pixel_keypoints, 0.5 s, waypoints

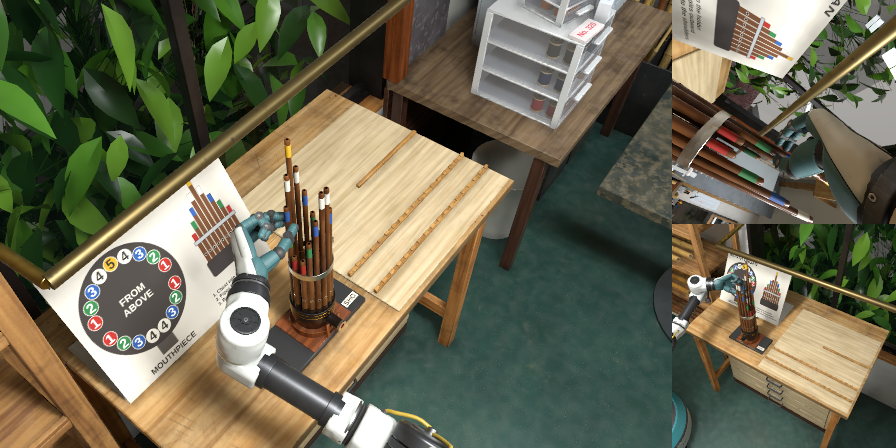R -86 3 1069, 66 -57 49, -75 -50 43, 13, tips 15 33 125, 24 61 125, 6 61 125, -9 40 66, -21 39 59. Base. Camera 1136, 0 -65 -76

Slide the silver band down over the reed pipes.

R365603468429544468413526471t500500500i500500500m500500500r500500500l500500500 B500500500
